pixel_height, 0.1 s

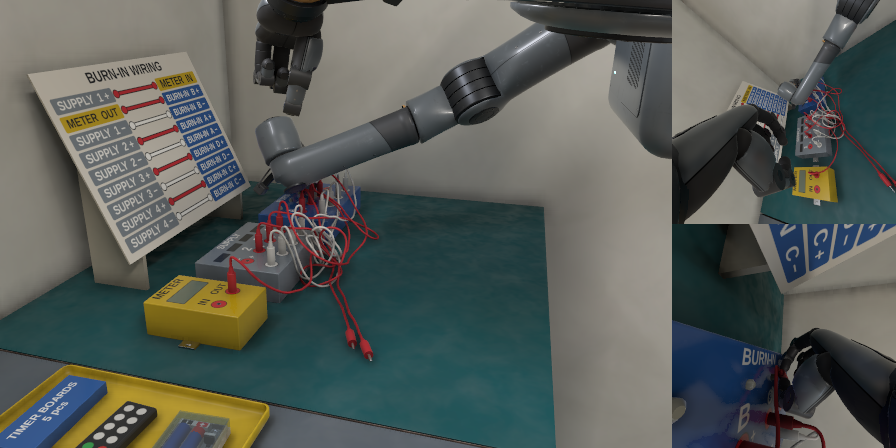R -61 367 1217, 56 71 44, -53 -11 84, 1, tips 17 34 108, 25 59 109, 6 44 75, -13 40 67. L -56 119 696, -16 99 6, 21 9 -97, 7, tips 17 -30 108, 25 -63 109, 6 -44 75, -13 -40 66. Base. Camera 424, 0 35 94, 100 0 0

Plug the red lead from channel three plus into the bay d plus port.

R307188051499500499499t501502497i500495498m500500500r500500499 L287111304500500500501t500500500i500500500m500500500r500500500 B500500500
